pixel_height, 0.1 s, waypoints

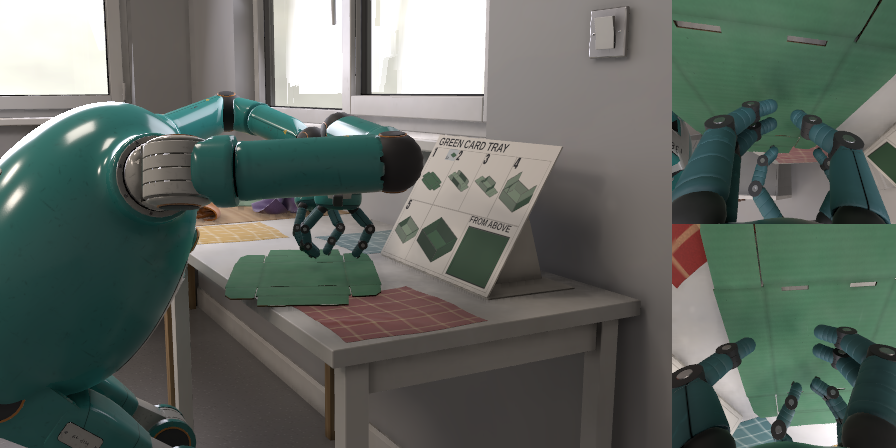R -2 309 1480, -4 100 0, -100 -4 -4, 61, tips 0 -39 138, 12 39 139, -12 39 139. L -37 318 1573, 6 89 -46, 99 -1 10, 14, tips 0 16 145, 12 -15 147, -12 -15 147. Base. Camera 365, 0 17 99, 100 1 0

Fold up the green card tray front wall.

R325252057500500497499t500499500i500500500m500500500 L318247046501500500499t500500500i500500500m500500499
